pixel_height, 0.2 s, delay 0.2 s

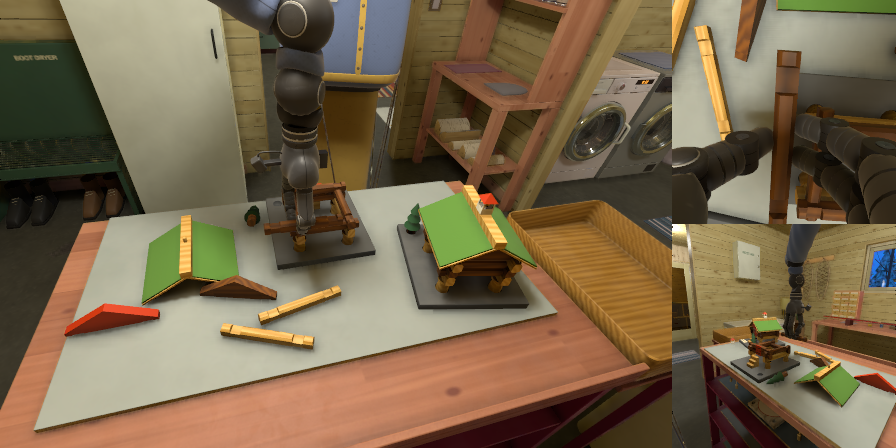R -50 455 538, -1 100 0, -27 0 96, 13, tips 0 -19 176, 15 17 178, -15 17 178. Base. Camera 617, 3 65 76, 100 -5 0

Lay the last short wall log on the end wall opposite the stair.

R320203160502502500487t500509497i500492497m500492497 B500500500
